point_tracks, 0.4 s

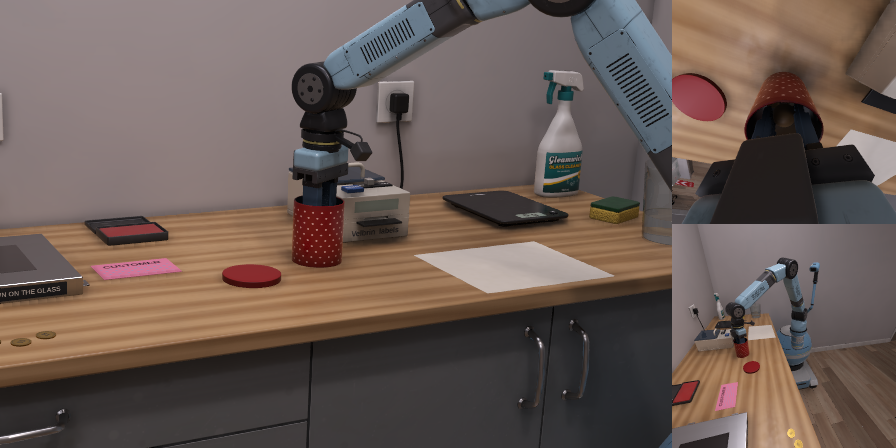R -29 -7 1864, -5 96 26, 54 -20 82, 29. Camera 548, 4 -96 -26
0: (320.8, 148.1, 1.833)
1: (309.5, 221.8, 1.844)
2: (325.8, 216.0, 1.885)

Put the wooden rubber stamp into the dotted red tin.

0: (320.0, 148.4, 1.834)
1: (306.3, 223.0, 1.839)
2: (327.6, 215.6, 1.891)
